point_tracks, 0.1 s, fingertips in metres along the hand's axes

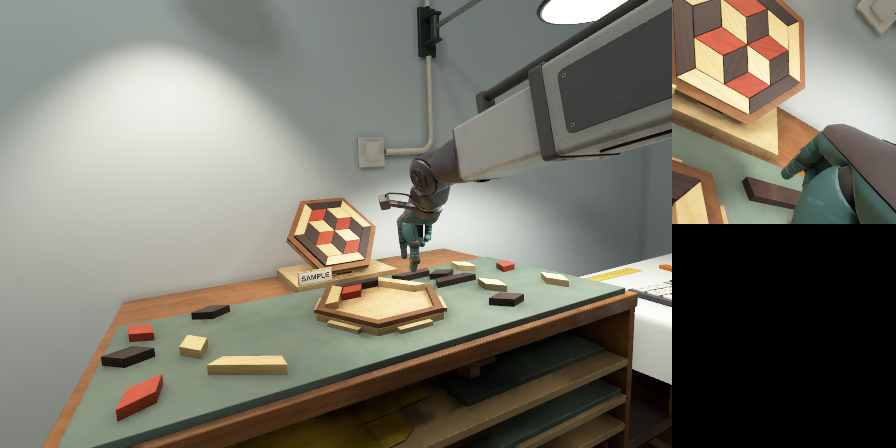R 157 75 745, 4 96 26, -6 -26 96, 31, tips 15 13 122, 15 82 123, 6 35 85, -9 31 77, -18 32 68. Base. Camera 1077, -6 -99 -13
0: (408.3, 203.4, 0.713)
1: (410.8, 262.2, 0.720)
2: (404.6, 253.8, 0.769)
3 thumb: (0.015, 0.013, 0.122)
4 index: (0.015, 0.082, 0.123)
5 middle: (0.006, 0.035, 0.085)
6 ring: (-0.009, 0.031, 0.077)
7 little: (-0.018, 0.032, 0.068)
base: (0.000, 0.000, 0.000)

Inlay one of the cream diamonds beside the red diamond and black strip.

0: (425.0, 200.9, 0.744)
1: (427.4, 257.6, 0.749)
2: (423.2, 249.9, 0.798)
3 thumb: (0.015, 0.012, 0.122)
5 middle: (0.006, 0.036, 0.086)
6 ring: (-0.009, 0.032, 0.077)
7 little: (-0.018, 0.032, 0.069)
